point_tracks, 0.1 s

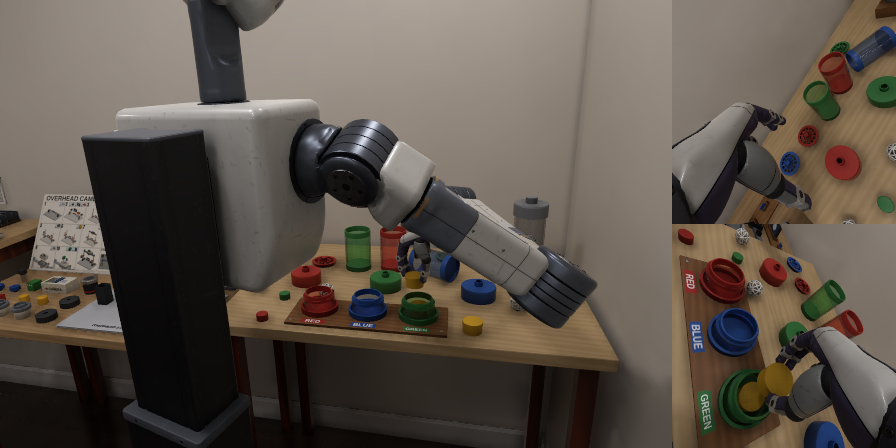R 189 119 1111, 5 95 31, -56 -23 80, 39, tips 15 18 124, 24 73 126, 7 72 125, -10 41 57, -22 41 52. L -136 -88 1290, 7 94 32, -69 28 -67, 96, tips 15 10 124, 24 -103 125, 6 -104 125, -10 -40 66, -21 -39 59. Base. Camera 1391, -5 -95 -30
0: (413.4, 225.2, 1.075)
1: (422.2, 276.6, 1.088)
2: (405.1, 268.9, 1.135)
3: (0.015, 0.018, 0.124)
4: (0.024, 0.073, 0.126)
5: (0.007, 0.072, 0.125)
6: (-0.010, 0.041, 0.057)
7: (-0.022, 0.041, 0.052)
10: (281.5, 148.6, 1.251)
11: (269.9, 196.5, 1.251)
12: (301.6, 186.8, 1.328)
13: (0.015, 0.010, 0.124)
14: (0.024, -0.103, 0.125)
15: (0.006, -0.104, 0.125)
16: (-0.010, -0.040, 0.066)
17: (-0.021, -0.039, 0.059)
base: (0.000, 0.000, 0.000)

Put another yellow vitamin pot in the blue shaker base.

0: (386.7, 225.4, 1.082)
1: (394.5, 275.0, 1.103)
2: (381.1, 269.9, 1.135)
3: (0.016, 0.032, 0.122)
4: (0.023, 0.065, 0.124)
5: (0.006, 0.065, 0.123)
6: (-0.010, 0.042, 0.057)
7: (-0.021, 0.041, 0.052)
10: (281.5, 148.6, 1.251)
11: (269.8, 196.5, 1.251)
12: (301.6, 186.8, 1.329)
13: (0.015, 0.010, 0.123)
14: (0.024, -0.104, 0.125)
15: (0.006, -0.103, 0.125)
16: (-0.010, -0.040, 0.065)
